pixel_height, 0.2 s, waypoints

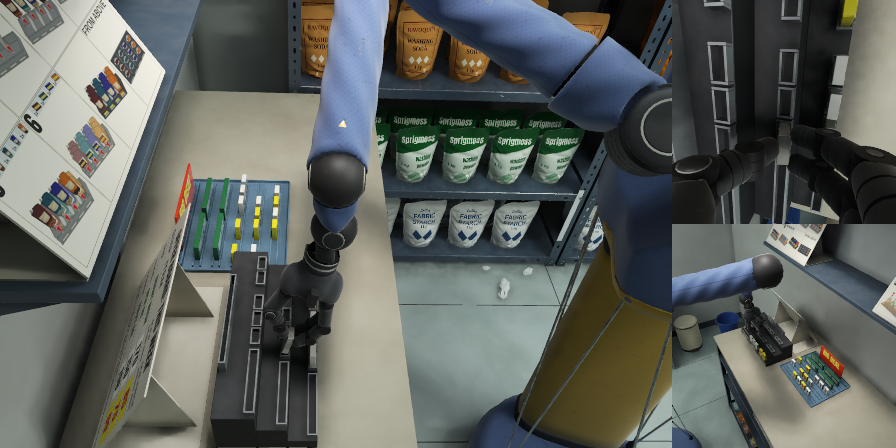R -41 905 632, -26 96 -11, 96 26 2, 8, tips 0 -16 176, 15 15 178, -15 14 178. Base. Camera 1037, 3 70 71, 100 -5 0

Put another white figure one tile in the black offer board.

R289331129503499490492t500507497i500496498m500494498 B500500500
